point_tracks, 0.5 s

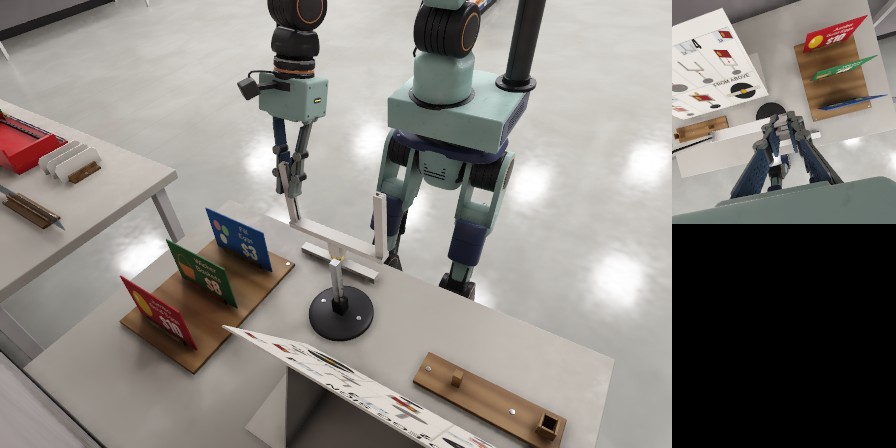R -82 -71 757, -9 88 47, -83 -33 46, 14. Base. Camera 1513, -8 -73 -68
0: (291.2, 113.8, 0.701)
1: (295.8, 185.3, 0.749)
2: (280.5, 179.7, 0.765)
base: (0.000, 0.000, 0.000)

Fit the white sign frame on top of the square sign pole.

0: (286.3, 117.2, 0.714)
1: (287.9, 186.0, 0.766)
2: (279.2, 182.8, 0.775)
